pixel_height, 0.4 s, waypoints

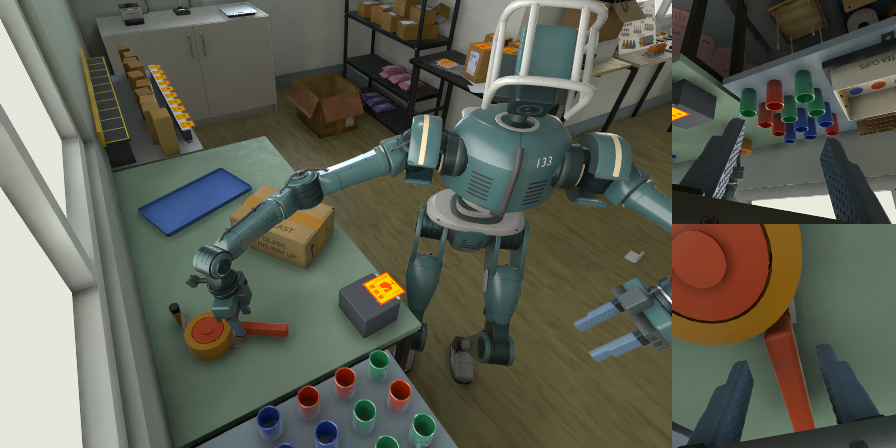R -215 819 567, 17 99 -1, 5 0 100, 50. L 459 610 390, -66 75 -5, -13 -18 -98, 58. Base. Camera 880, 1 66 75, 100 -1 0

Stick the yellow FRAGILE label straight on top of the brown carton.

R249307129 L518312256459526513467 B500500500
